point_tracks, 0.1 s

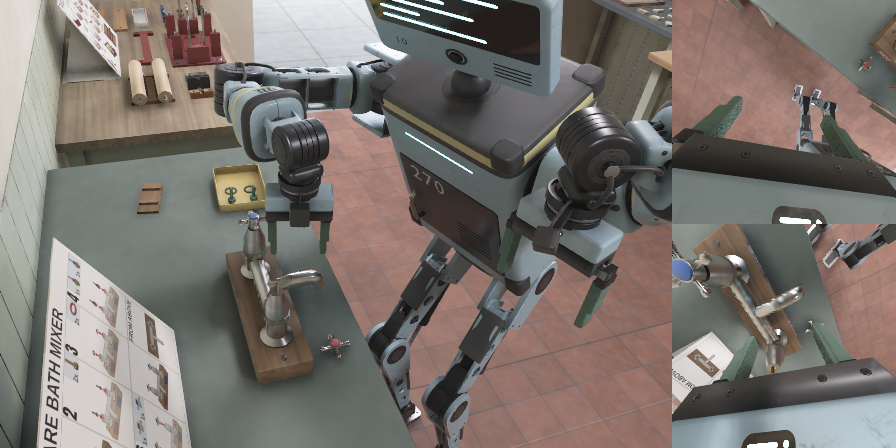R -67 39 1017, -5 78 62, 100 -1 9, 76. L 267 83 741, -5 79 62, -62 -51 60, 110. Base. Camera 850, 5 -79 -62
0: (298.4, 189.3, 0.943)
1: (270.1, 245.1, 1.013)
2: (324.4, 244.6, 1.022)
10: (570.4, 213.5, 0.668)
11: (502.2, 259.9, 0.780)
12: (586.2, 318.2, 0.703)
base: (0.000, 0.000, 0.000)

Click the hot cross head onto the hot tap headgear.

0: (310.4, 203.2, 0.935)
1: (282.7, 264.7, 0.992)
2: (333.2, 251.7, 1.026)
10: (570.6, 213.5, 0.668)
11: (502.3, 259.8, 0.780)
12: (586.3, 318.2, 0.703)
